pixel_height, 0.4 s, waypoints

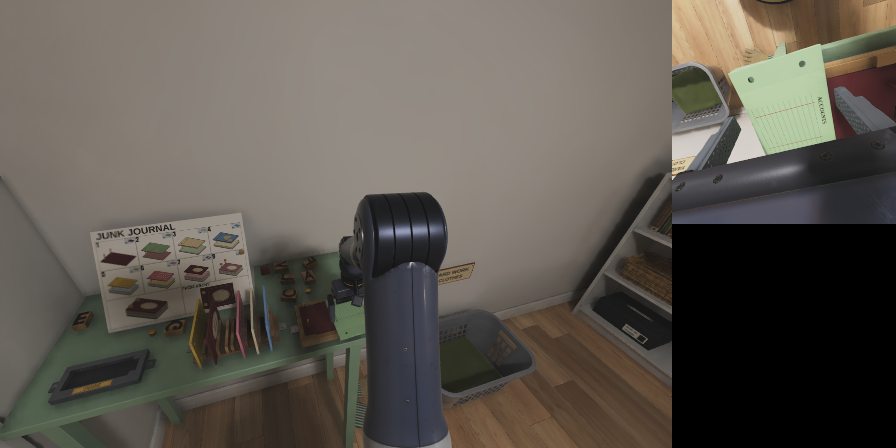R 47 624 526, 0 100 0, -95 0 -32, 110. Base. Camera 696, 0 53 85, 100 0 0

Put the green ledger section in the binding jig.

R351318046500501501500 B500500500
